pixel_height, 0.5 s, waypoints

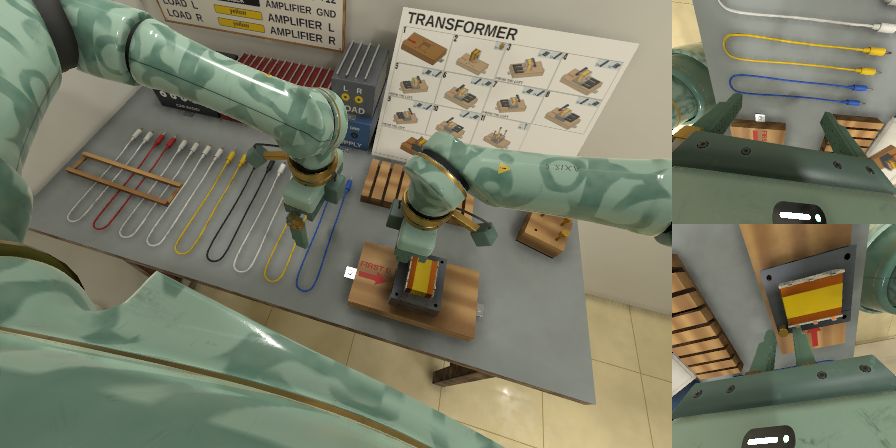R 121 492 240, -3 100 1, -30 0 -95, 24. L -33 470 296, 0 100 0, 42 0 91, 110. Base. Head 25 60. Camera 576, 0 86 51, 100 0 0

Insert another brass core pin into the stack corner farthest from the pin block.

R439227142500484499505 L317213106500500500500 B500500500 E501500
